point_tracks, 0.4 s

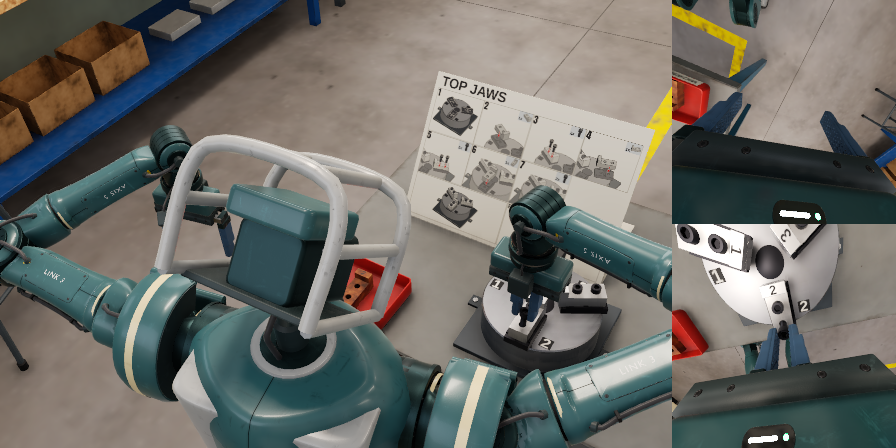R 298 134 1148, 10 72 69, 81 34 -47, 15. L -244 31 1316, 9 73 68, -91 -21 35, 110. Base. Camera 1054, -9 -72 -68
0: (531.0, 256.1, 1.065)
1: (513.8, 304.0, 1.156)
2: (534.7, 312.8, 1.140)
10: (184.1, 189.7, 1.234)
11: (169.4, 232.4, 1.339)
12: (230.7, 248.1, 1.294)
base: (0.000, 0.000, 0.000)

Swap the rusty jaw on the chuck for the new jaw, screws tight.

0: (530.4, 261.0, 1.073)
1: (517.7, 310.0, 1.160)
2: (529.5, 315.1, 1.151)
